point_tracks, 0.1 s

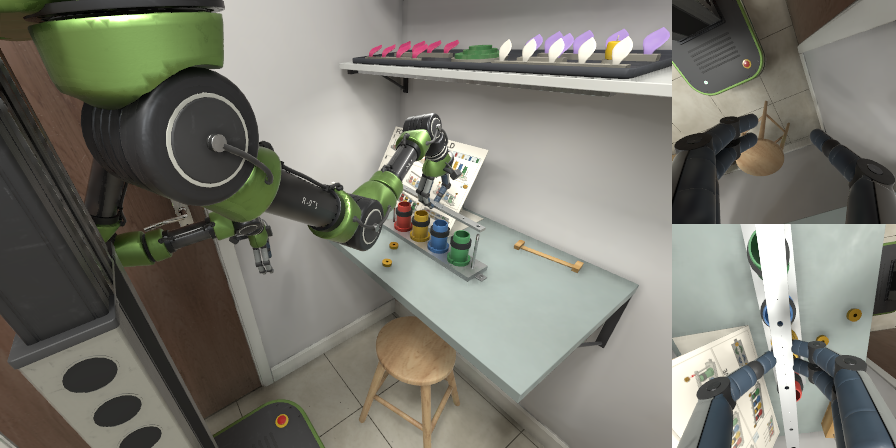R 286 -68 956, 4 84 54, -87 29 -40, 14, tips 0 -16 145, 12 15 146, -12 15 147. L -219 121 1039, 14 80 58, -10 -57 82, 56, tips 0 37 145, 12 -36 147, -12 -37 147. Base. Camera 1484, -8 -85 -52
0: (437.0, 161.8, 0.891)
1: (435.9, 198.6, 0.962)
2: (427.3, 201.6, 0.949)
3: (0.000, -0.016, 0.145)
4: (0.012, 0.015, 0.146)
5: (-0.012, 0.015, 0.147)
10: (256.4, 231.3, 0.970)
11: (267.7, 253.1, 1.070)
12: (266.1, 268.9, 1.008)
13: (0.000, 0.037, 0.145)
14: (0.012, -0.036, 0.147)
15: (-0.012, -0.037, 0.147)
base: (0.000, 0.000, 0.000)

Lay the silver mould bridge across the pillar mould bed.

0: (435.1, 165.3, 0.902)
1: (433.1, 202.3, 0.969)
2: (428.3, 204.2, 0.960)
3: (0.000, 0.006, 0.134)
4: (0.012, -0.006, 0.136)
5: (-0.012, -0.007, 0.138)
10: (256.4, 231.3, 0.969)
11: (267.8, 253.1, 1.070)
12: (266.1, 268.9, 1.007)
15: (-0.012, -0.036, 0.147)
